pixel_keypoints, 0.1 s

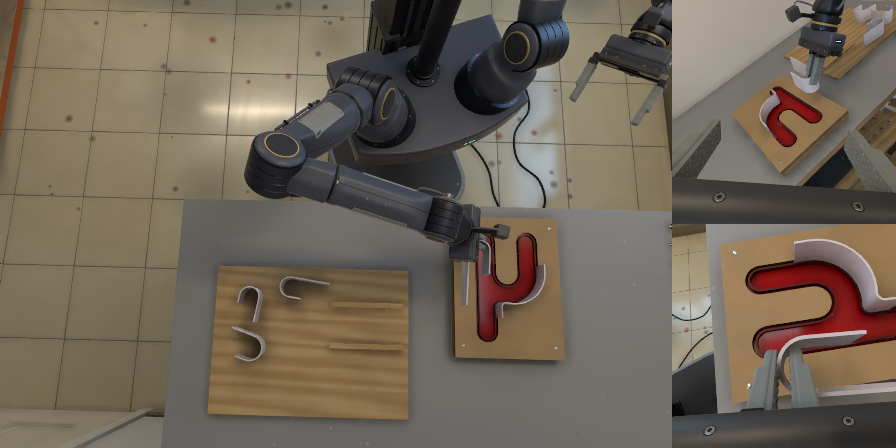R 313 41 1058, 55 22 81, -10 98 -19, 9. L 514 -224 926, -44 86 25, -69 -50 52, 110. Base. Camera 1181, 0 -19 -98

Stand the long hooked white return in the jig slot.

R637494509655502508654516510 L804234500735305500801343500 B500500500
